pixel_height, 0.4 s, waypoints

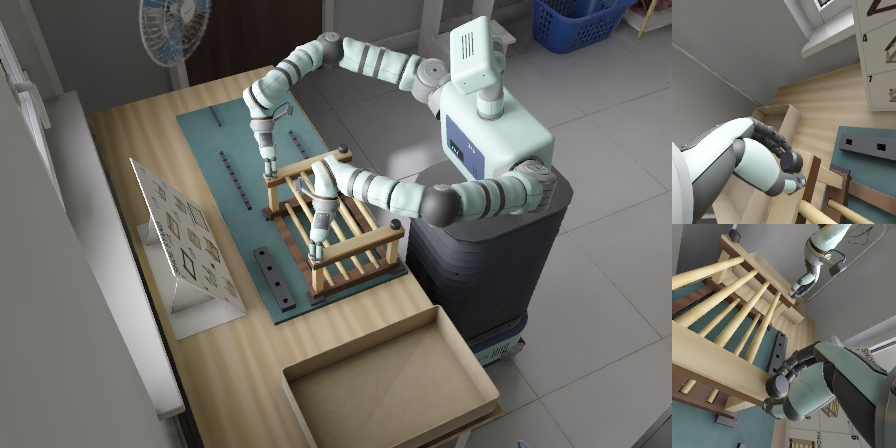R -159 1286 1277, -1 100 1, 13 1 -99, 32, tips 13 17 104, 18 62 105, 3 62 105. L -26 1285 996, 0 100 1, 13 0 99, 33, tips 13 -17 105, 18 -62 106, 3 -63 105. Base. Camera 1489, 1 76 64, 100 -1 0

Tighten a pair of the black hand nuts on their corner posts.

R271169204500493499501t500501500m500499500 L318249206499494500501t500500500i500500500m500499500 B500500500
